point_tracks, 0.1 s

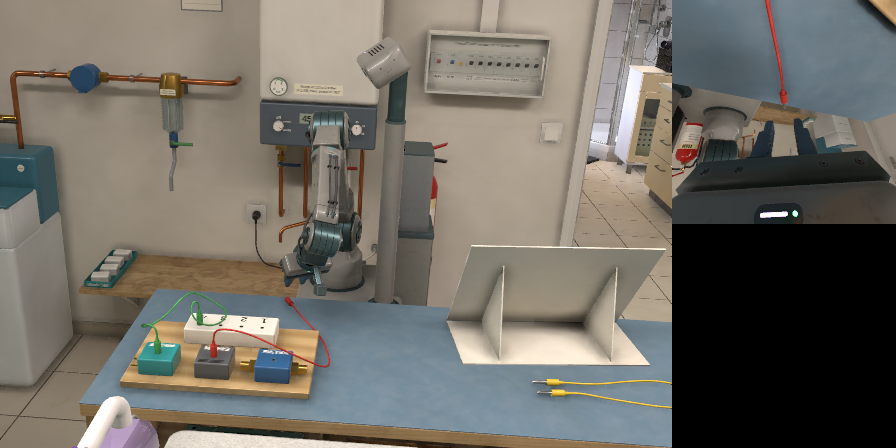R -100 137 1748, -32 46 83, -90 13 -42, 28. Base. Camera 1705, 4 -93 -36
0: (308.3, 258.3, 1.648)
1: (303.1, 277.5, 1.758)
2: (285.0, 280.7, 1.738)
base: (0.000, 0.000, 0.000)

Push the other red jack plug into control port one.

0: (304.5, 268.6, 1.674)
1: (299.6, 286.9, 1.783)
2: (281.8, 290.2, 1.763)
